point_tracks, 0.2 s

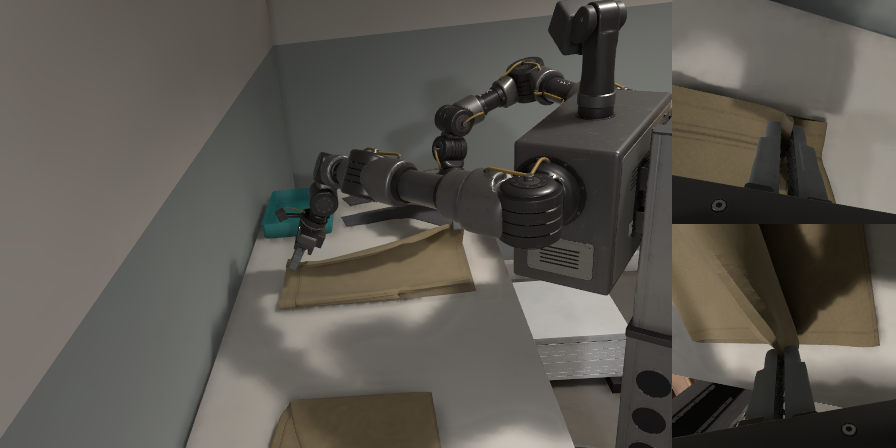R 324 4 1736, 8 100 -4, 9 3 100, 4. L -109 102 1682, -38 80 46, 4 -48 87, 8. Base. Camera 867, -11 -89 -43
0: (451.4, 180.4, 1.741)
1: (455.8, 224.5, 1.724)
2: (454.9, 224.8, 1.748)
10: (309.6, 225.4, 1.626)
11: (293.6, 259.4, 1.694)
12: (292.6, 265.1, 1.669)
base: (0.000, 0.000, 0.000)

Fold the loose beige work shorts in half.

0: (451.3, 184.0, 1.750)
1: (455.5, 228.0, 1.735)
2: (454.8, 228.1, 1.755)
10: (310.4, 228.1, 1.631)
11: (294.1, 262.0, 1.698)
12: (293.2, 267.1, 1.677)
